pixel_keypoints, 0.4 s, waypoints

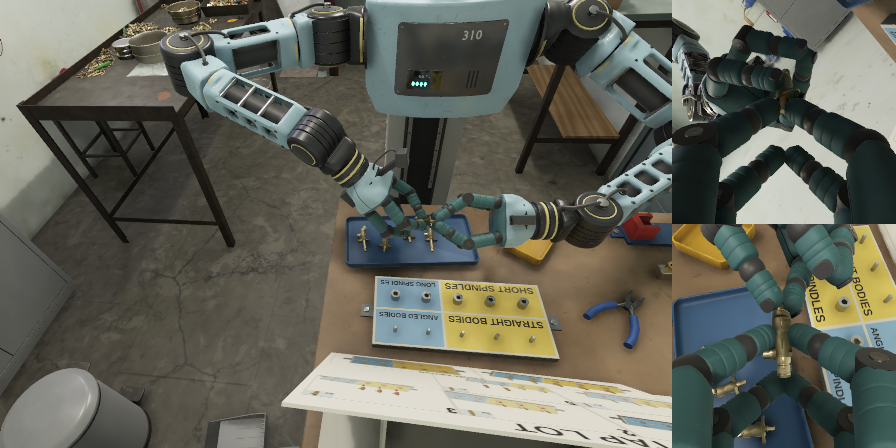R 131 2 619, 73 60 32, -27 69 -68, 5, tips 18 -11 130, 19 9 130, -19 5 130, -19 -5 129. L 171 -4 582, -99 1 11, 0 100 -3, 2, tips 19 8 132, 19 -10 132, -19 -6 132, -19 8 132. Base. Camera 567, -6 -67 -74

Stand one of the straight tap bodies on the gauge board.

R525433500575495497574506503t500522489i501466475m500470477r500530477 L682494500605503500604487500t500488494i500516492m500514491r500486493 B500500500
